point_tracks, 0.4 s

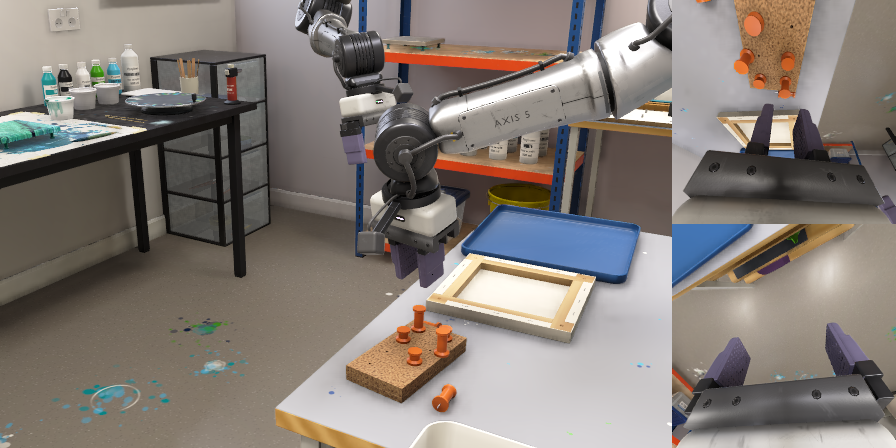R 72 -129 1250, 18 97 16, -69 24 -68, 94. L 105 56 886, 15 87 47, -72 -24 65, 27. Base. Camera 462, 0 -94 -34
0: (363.7, 83.7, 1.231)
1: (395.6, 145.7, 1.289)
2: (353.8, 156.6, 1.212)
10: (409.2, 182.4, 0.829)
11: (403.6, 262.3, 0.901)
12: (433.4, 272.6, 0.870)
base: (0.000, 0.000, 0.000)

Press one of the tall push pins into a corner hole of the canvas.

10: (408.6, 187.8, 0.831)
11: (404.2, 267.4, 0.902)
12: (431.6, 277.2, 0.874)
